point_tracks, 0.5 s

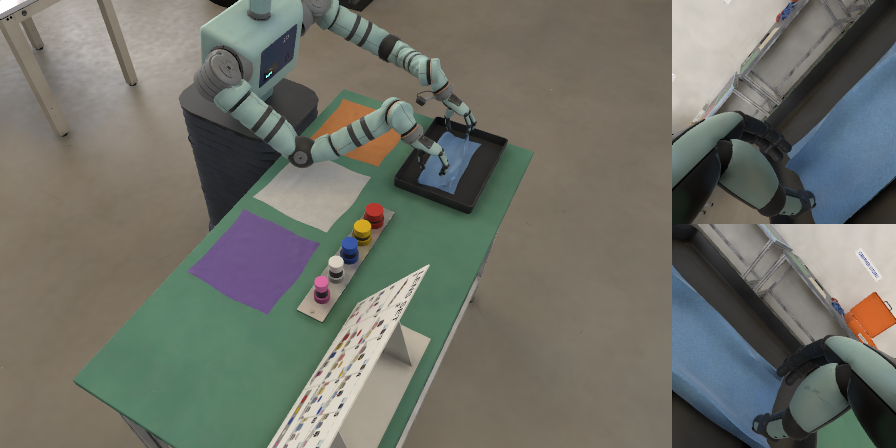R 279 -161 1527, 14 70 70, 87 26 -43, 45, tips 13 11 105, 18 68 105, 3 68 105. L 380 -294 1641, 13 70 70, -87 -26 42, 44, tips 13 -11 104, 18 -68 105, 4 -68 105. Base. Camera 1103, 0 -65 -76
0: (430.9, 133.2, 1.443)
1: (421.0, 165.0, 1.540)
2: (442.1, 169.7, 1.513)
3: (0.013, 0.011, 0.105)
4: (0.018, 0.068, 0.105)
5: (0.003, 0.068, 0.105)
10: (458.5, 95.1, 1.557)
11: (447.4, 126.7, 1.655)
12: (467.4, 130.5, 1.628)
13: (0.013, -0.011, 0.104)
14: (0.018, -0.068, 0.105)
15: (0.004, -0.068, 0.105)
base: (0.000, 0.000, 0.000)

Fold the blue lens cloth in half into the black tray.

0: (449.8, 139.8, 1.429)
1: (435.6, 169.9, 1.529)
2: (456.5, 175.7, 1.506)
3: (0.013, 0.012, 0.105)
4: (0.017, 0.067, 0.105)
5: (0.003, 0.067, 0.105)
10: (472.7, 102.5, 1.544)
11: (458.0, 132.7, 1.643)
12: (476.6, 137.6, 1.623)
13: (0.013, -0.012, 0.104)
14: (0.018, -0.066, 0.105)
15: (0.003, -0.066, 0.105)
